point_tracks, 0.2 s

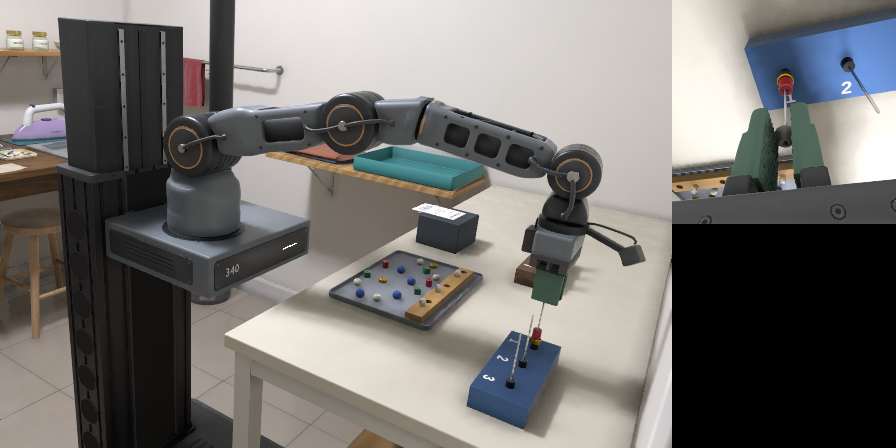R 321 103 860, -8 94 32, -55 23 -81, 14. Base. Camera 477, 8 -94 -32
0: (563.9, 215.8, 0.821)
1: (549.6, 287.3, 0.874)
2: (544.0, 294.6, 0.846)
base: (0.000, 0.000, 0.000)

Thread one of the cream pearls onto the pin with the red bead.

0: (563.6, 217.4, 0.822)
1: (548.9, 289.1, 0.873)
2: (544.1, 295.5, 0.849)
